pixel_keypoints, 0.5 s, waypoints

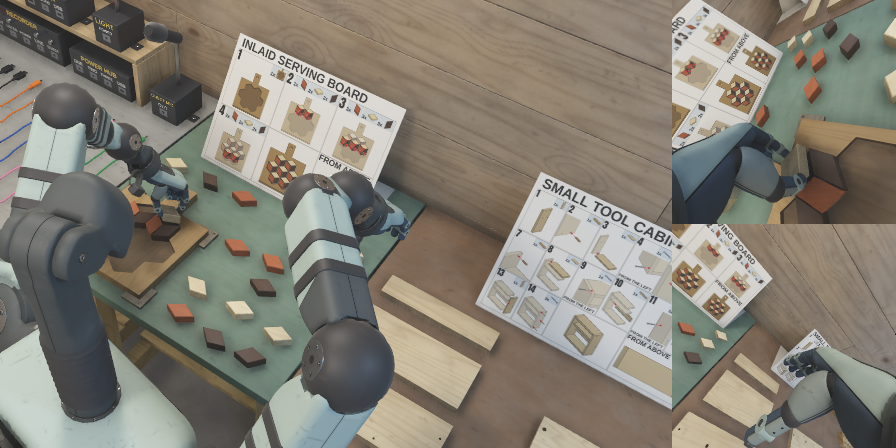R 52 31 1086, -10 67 73, 67 -49 55, 81, tips 13 -10 103, 18 89 104, 3 90 105, -11 90 102. L -344 -28 1463, -20 76 62, -85 17 -49, 15, tips 13 -19 104, 13 -57 105, 6 -38 53, -9 -35 47. Base. Camera 1145, 10 -67 -73

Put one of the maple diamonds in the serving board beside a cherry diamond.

R545446500511554500553504500 L338414505330485507338483502t501485496i502514496m500500500r500500500
